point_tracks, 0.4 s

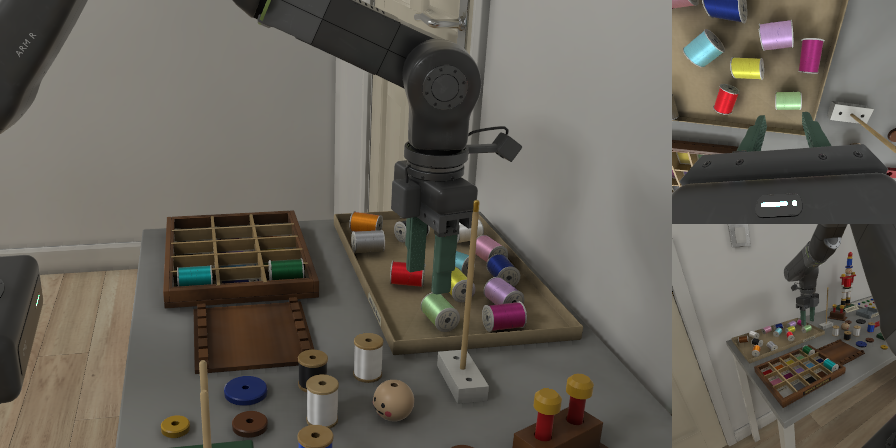R 107 55 927, -2 92 38, 38 36 -85, 51. Base. Camera 471, 1 -93 -38
0: (433.7, 172.3, 0.882)
1: (412.8, 258.3, 0.958)
2: (442.6, 283.5, 0.897)
base: (0.000, 0.000, 0.000)

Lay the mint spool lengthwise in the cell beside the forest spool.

0: (447.2, 183.4, 0.883)
1: (428.2, 268.2, 0.960)
2: (454.5, 294.6, 0.897)
